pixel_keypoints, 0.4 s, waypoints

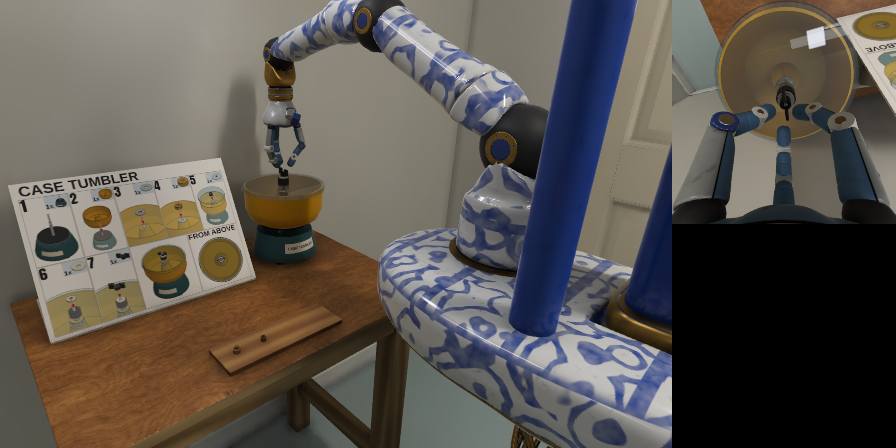R -135 -160 1112, -2 93 37, -100 -3 2, 23, tips 0 -19 147, 17 10 146, -17 10 147. Base. Camera 510, 3 -93 -36

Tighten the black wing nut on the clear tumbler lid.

R446332501451403513442407488i500500500m500500500 B500500500
